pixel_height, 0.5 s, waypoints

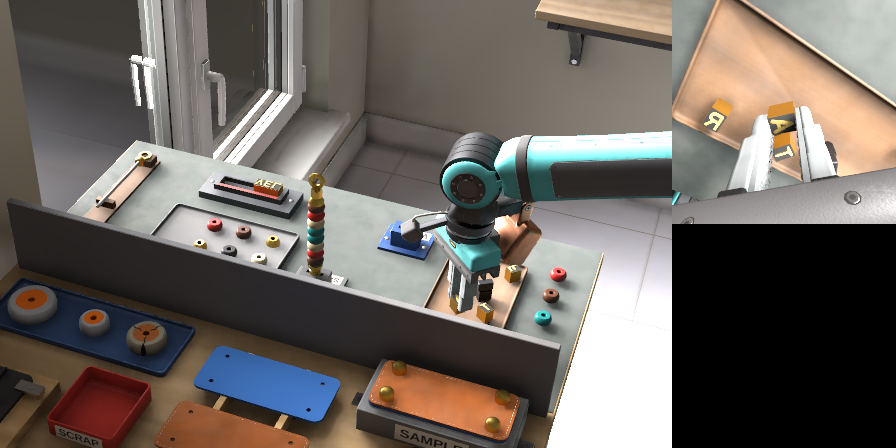R 210 1075 1244, 0 100 0, -41 0 91, 19. Base. Camera 1127, 2 60 80, 100 -3 0

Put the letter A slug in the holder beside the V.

R415221115500430500492 B500500500
